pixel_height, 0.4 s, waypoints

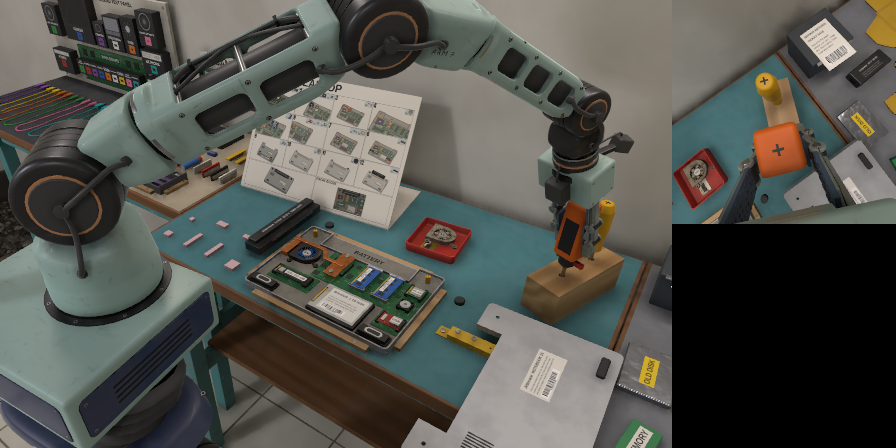R 405 555 762, 29 94 19, 55 0 -83, 41. Base. Camera 709, -1 56 83, 100 2 0

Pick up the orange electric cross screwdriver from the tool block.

R582203222500500500491 B500500500
